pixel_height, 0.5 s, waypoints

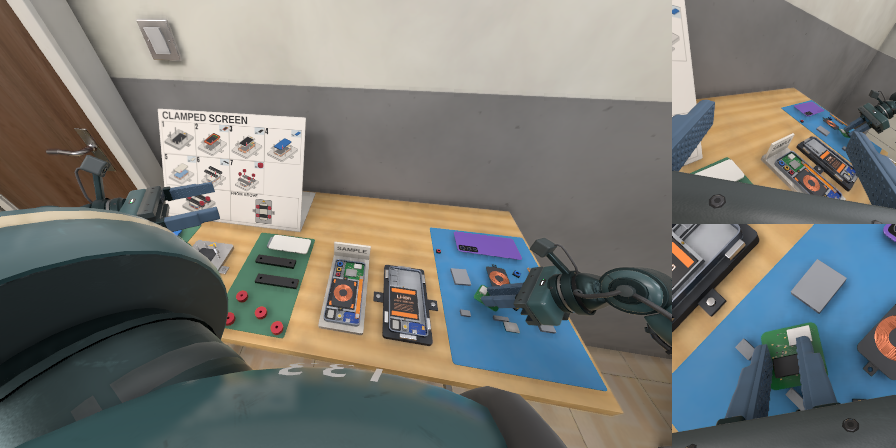R 337 461 263, -40 81 42, 72 0 70, 22. L -234 264 345, 89 7 45, 46 -17 -87, 110. Base. Camera 513, 0 68 73, 100 0 0

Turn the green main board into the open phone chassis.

R439278053500568501497 L208199250 B500500500
